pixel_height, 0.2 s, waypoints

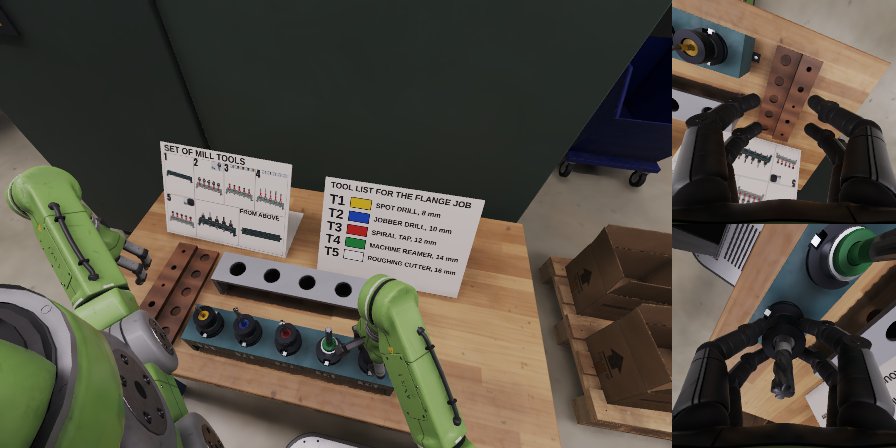R 83 728 218, 1 100 0, -42 0 91, 31, tips 19 -23 146, 18 24 146, -18 22 146, -18 -23 146. L -461 629 355, 0 100 -1, -100 0 -8, 50, tips 18 33 147, 18 -33 146, -18 -33 147, -18 33 147. Base. Camera 885, 0 79 62, 100 0 0

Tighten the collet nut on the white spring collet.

R373352158500548501499t500499500i500501500m500501500r500499500 L124273256500500500501i500499500m500500500r500500500 B500500500
